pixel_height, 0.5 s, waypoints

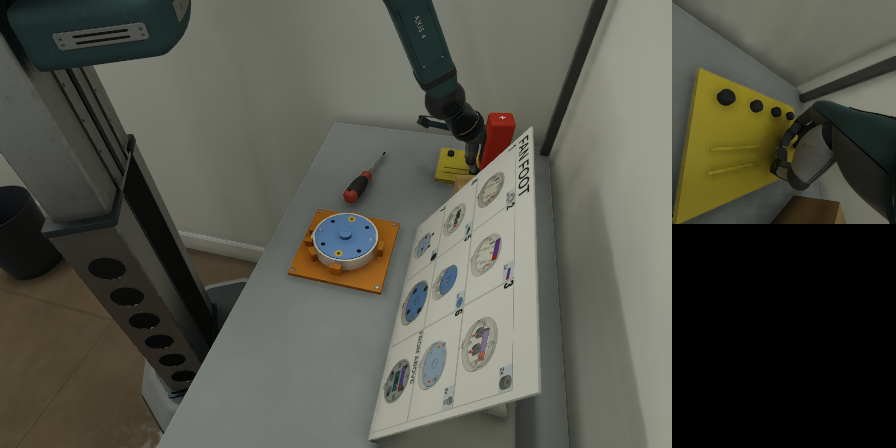R 307 619 746, 15 96 -25, 87 0 49, 0, tips 18 34 106, 19 55 108, 7 43 71. Base. Camera 632, -4 71 70, 100 5 0

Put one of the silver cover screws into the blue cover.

R477165041t500501499i500498499m500500499 B500500500
